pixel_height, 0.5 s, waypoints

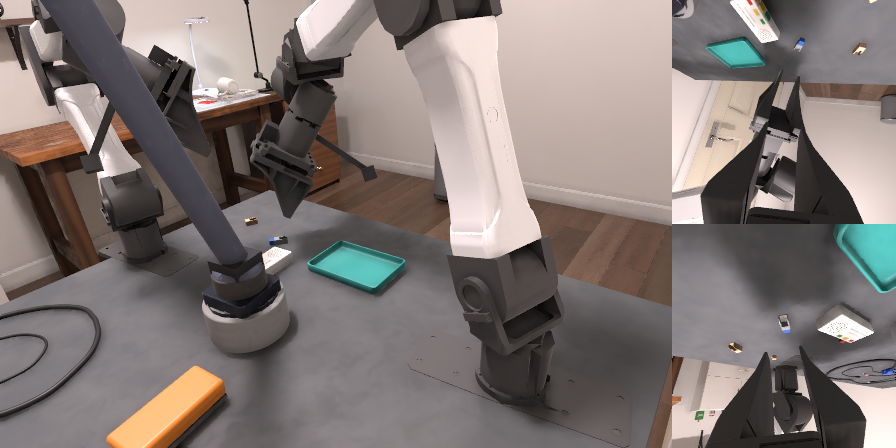R -103 276 645, -56 83 -5, 16 5 -99, 33. L -212 156 609, 74 63 22, -33 6 94, 34. Camera 340, -4 44 90, 100 9 0

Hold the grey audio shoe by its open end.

R286215047498500501497
